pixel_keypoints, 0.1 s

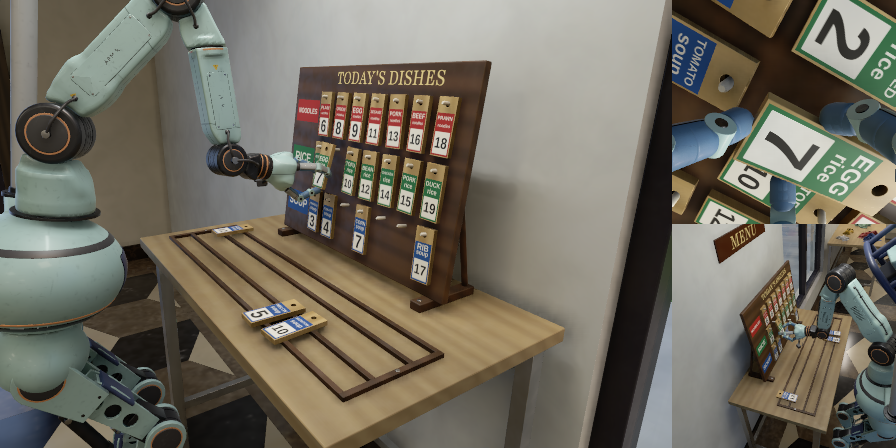R -44 -116 1193, 79 11 60, 24 -96 -14, 48, tips 0 -29 145, 29 16 146, -29 16 146. Base. Camera 1201, 1 -96 -29

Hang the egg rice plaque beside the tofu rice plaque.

R446419507484446506489415508t500510497i480493493m519492494 B500500500
